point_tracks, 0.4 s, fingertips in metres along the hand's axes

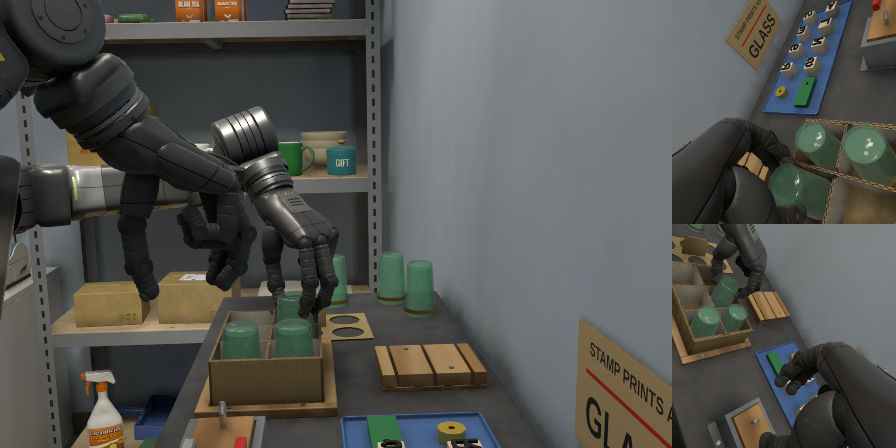R -126 45 567, 2 99 17, 80 -12 60, 47, tips 15 16 124, 24 78 126, 6 78 126, -10 40 66, -21 39 60. L -49 95 832, 1 99 16, -73 -10 67, 35, tips 15 -20 125, 24 -70 126, 6 -70 125, -10 -43 56, -22 -42 51. Base. Camera 328, -2 -99 -16
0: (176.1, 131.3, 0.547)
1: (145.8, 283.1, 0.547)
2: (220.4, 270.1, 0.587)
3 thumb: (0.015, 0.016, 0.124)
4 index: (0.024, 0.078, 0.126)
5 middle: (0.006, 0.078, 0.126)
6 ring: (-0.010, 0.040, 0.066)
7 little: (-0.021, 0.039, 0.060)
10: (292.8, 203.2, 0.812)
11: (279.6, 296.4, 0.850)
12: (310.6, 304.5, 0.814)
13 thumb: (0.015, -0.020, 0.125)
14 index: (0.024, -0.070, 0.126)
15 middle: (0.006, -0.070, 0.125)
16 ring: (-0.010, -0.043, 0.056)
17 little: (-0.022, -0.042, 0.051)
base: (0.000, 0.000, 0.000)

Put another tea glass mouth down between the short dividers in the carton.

0: (175.8, 131.2, 0.547)
1: (145.6, 283.1, 0.547)
2: (220.2, 269.9, 0.587)
6 ring: (-0.010, 0.040, 0.065)
7 little: (-0.021, 0.039, 0.059)
10: (293.4, 218.4, 0.817)
11: (284.1, 311.9, 0.849)
12: (306.6, 318.1, 0.822)
13 thumb: (0.017, -0.039, 0.121)
14 index: (0.023, -0.060, 0.124)
15 middle: (0.005, -0.061, 0.122)
